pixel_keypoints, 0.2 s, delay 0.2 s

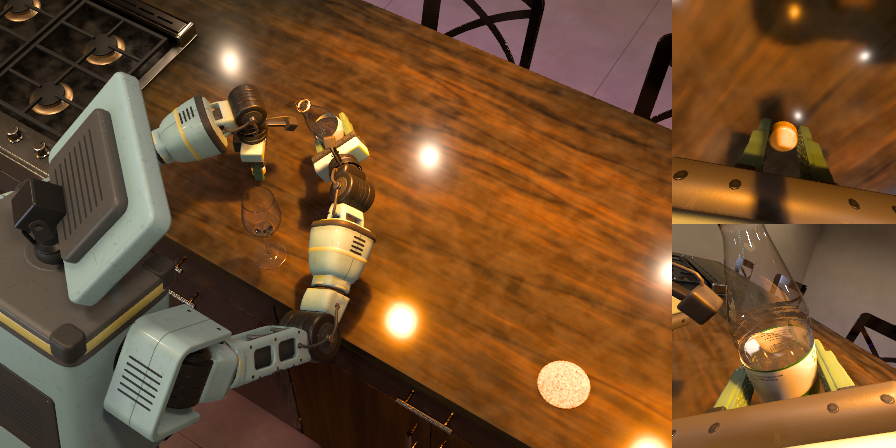R -11 -210 2043, -21 -71 67, 81 -51 -29, 59. L -171 -125 2115, 6 57 82, -4 82 -56, 30. Camera 2600, -6 -57 -82

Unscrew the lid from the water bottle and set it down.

R506410500481369499508342500 L418373507424434507426412505
